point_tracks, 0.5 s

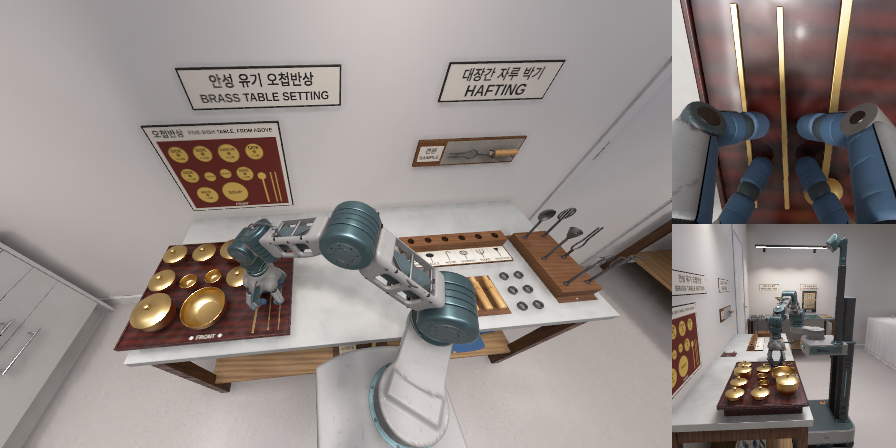R -218 233 742, 0 69 73, -76 -47 45, 39, tips 0 -30 157, 29 0 157, 0 28 157, -28 0 157. Base. Camera 782, 0 -69 -72
0: (260.5, 274.5, 0.655)
1: (275.1, 299.0, 0.729)
2: (263.7, 288.1, 0.755)
3: (0.000, -0.030, 0.157)
4: (0.029, 0.000, 0.157)
5: (0.000, 0.028, 0.157)
6: (-0.028, 0.000, 0.157)
base: (0.000, 0.000, 0.000)

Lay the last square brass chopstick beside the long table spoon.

0: (271.7, 263.3, 0.626)
1: (283.4, 287.9, 0.704)
2: (275.6, 280.8, 0.721)
3: (0.000, -0.023, 0.154)
4: (0.016, 0.000, 0.153)
5: (0.000, 0.016, 0.153)
6: (-0.016, 0.000, 0.153)
